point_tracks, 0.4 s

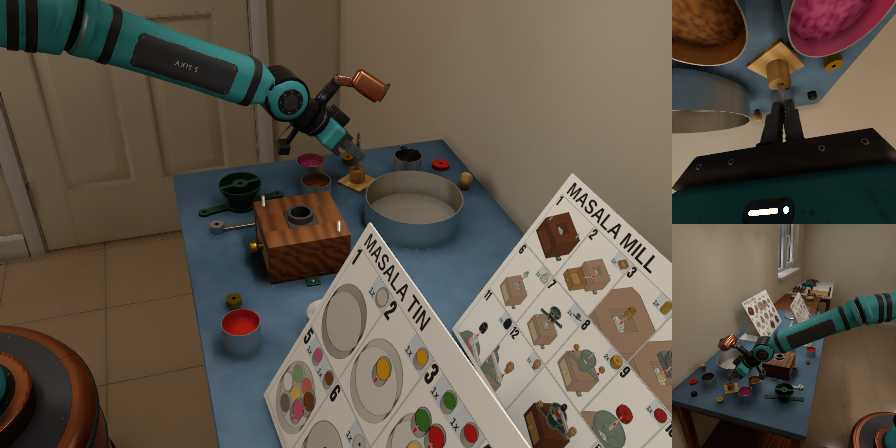R 43 -145 1360, 64 41 65, -41 -54 74, 6. Camera 747, 1 -81 -58
0: (317.5, 121.5, 1.282)
1: (358.9, 154.7, 1.351)
2: (353.5, 148.9, 1.370)

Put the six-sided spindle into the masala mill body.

0: (315.5, 99.4, 1.250)
1: (357.5, 133.8, 1.320)
2: (353.2, 129.4, 1.335)
